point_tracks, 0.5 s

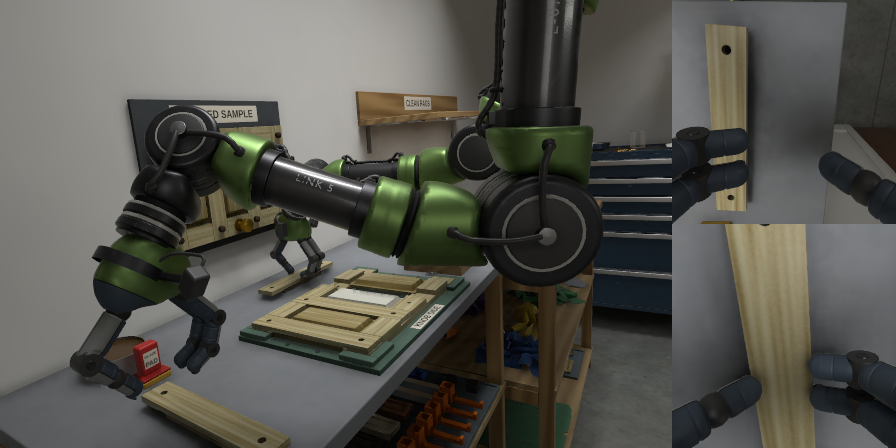R -87 120 1053, 10 98 18, 83 2 -56, 29, tips 0 -23 129, 12 23 131, -12 23 131. L -174 159 457, 9 98 19, -62 20 -76, 43, tips 0 31 130, 12 -30 131, -12 -29 131. Base. Camera 320, -9 -98 -19
0: (291.5, 224.0, 1.031)
1: (289.6, 273.7, 1.066)
2: (306.0, 275.3, 1.039)
3: (0.000, -0.023, 0.129)
4: (0.012, 0.023, 0.131)
5: (-0.012, 0.023, 0.131)
10: (142.5, 266.7, 0.434)
11: (132.9, 396.4, 0.433)
12: (189.8, 367.1, 0.480)
13: (0.000, 0.031, 0.130)
14: (0.012, -0.030, 0.131)
15: (-0.012, -0.029, 0.131)
base: (0.000, 0.000, 0.000)

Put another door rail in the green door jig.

0: (321.5, 205.4, 1.017)
1: (323.6, 255.7, 1.052)
2: (330.3, 258.4, 1.023)
3: (0.000, -0.008, 0.121)
4: (0.012, 0.010, 0.125)
5: (-0.012, 0.010, 0.125)
10: (142.2, 267.0, 0.434)
11: (132.9, 396.5, 0.433)
12: (189.4, 367.3, 0.480)
13: (0.000, 0.030, 0.130)
15: (-0.012, -0.029, 0.130)
